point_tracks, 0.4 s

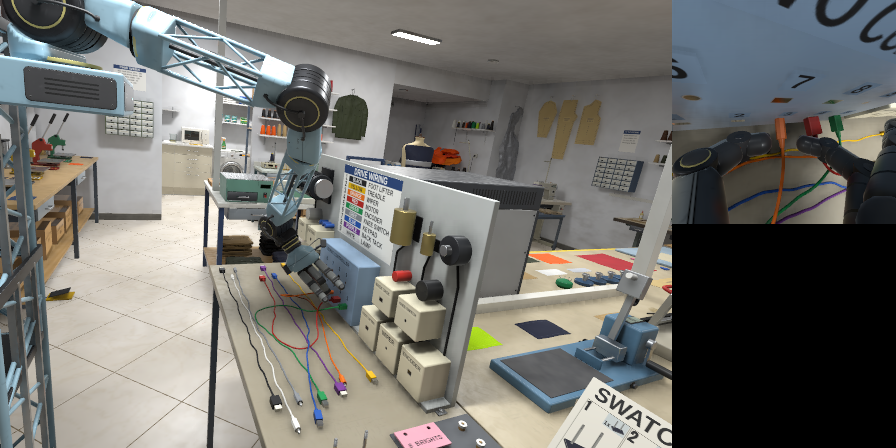R -34 224 1216, 56 82 4, 25 -13 -96, 29, tips 0 -27 158, 30 125 157, 0 25 160, -30 124 157. Base. Camera 565, 11 -96 -24
0: (303.3, 262.3, 1.211)
1: (322.8, 292.7, 1.239)
2: (326.3, 293.4, 1.192)
3: (0.000, -0.027, 0.158)
4: (0.030, 0.125, 0.157)
5: (0.000, 0.025, 0.160)
6: (-0.030, 0.124, 0.157)
base: (0.000, 0.000, 0.000)

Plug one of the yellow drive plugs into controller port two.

0: (301.1, 257.0, 1.211)
1: (320.8, 287.6, 1.239)
2: (324.1, 288.0, 1.193)
3: (0.000, -0.028, 0.158)
4: (0.030, 0.125, 0.156)
5: (0.000, 0.025, 0.161)
6: (-0.030, 0.125, 0.157)
